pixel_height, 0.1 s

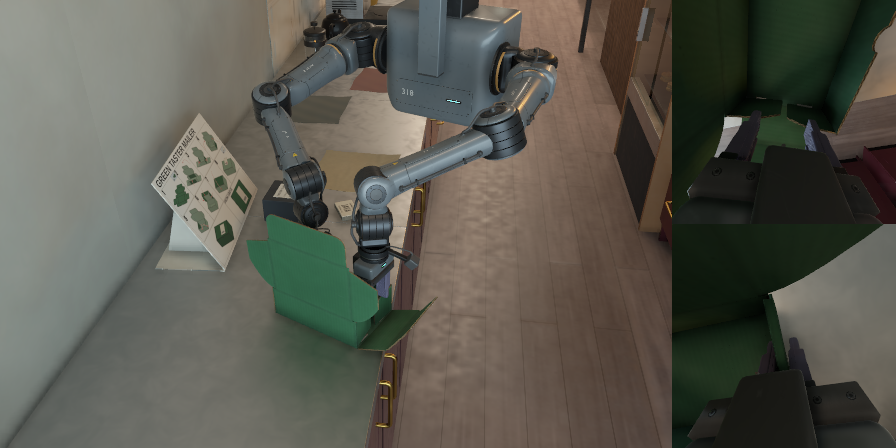R -154 1031 1283, -29 92 -26, -80 -9 59, 17. L 46 976 1165, -1 100 -1, 57 1 82, 64. Base. Camera 1063, -2 55 84, 100 4 0

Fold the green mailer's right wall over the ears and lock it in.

R288290021502501502499 L375302074501500498501 B500500500
